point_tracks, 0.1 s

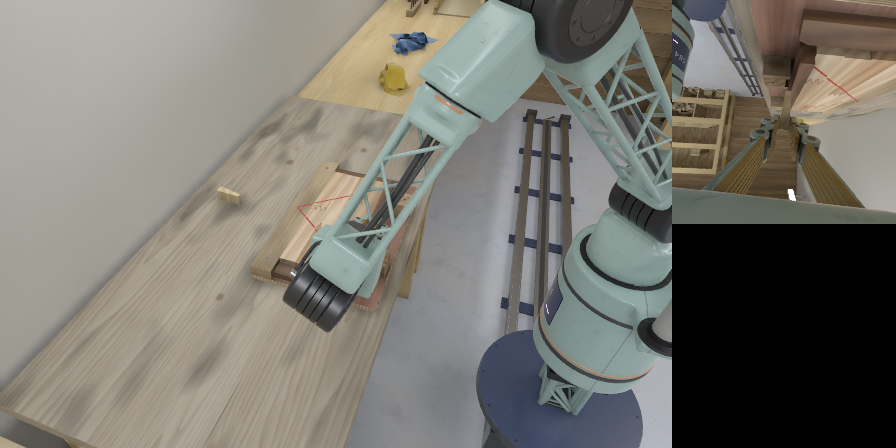R 75 5 980, 28 -28 92, -94 -28 21, 18. Base. Camera 786, 0 -75 -66
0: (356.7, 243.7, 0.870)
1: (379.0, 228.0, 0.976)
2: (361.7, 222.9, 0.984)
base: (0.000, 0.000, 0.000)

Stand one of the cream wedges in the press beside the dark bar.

0: (355.8, 247.9, 0.878)
1: (374.4, 230.8, 0.986)
2: (365.4, 228.1, 0.990)
